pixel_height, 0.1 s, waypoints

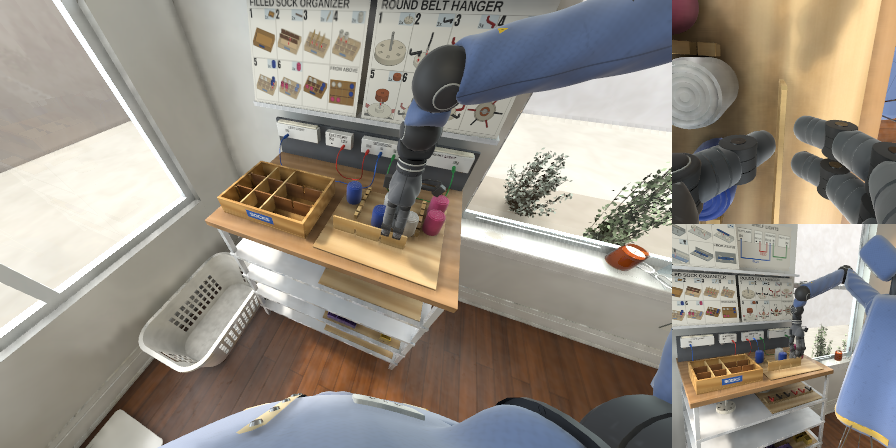R 158 458 416, -2 100 -6, -39 -6 -92, 13, tips 0 -18 176, 15 17 178, -15 17 178. Camera 547, 0 73 68, 100 0 0

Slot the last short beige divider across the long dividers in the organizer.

R391230071500500500499t500500500i500500500m500499500
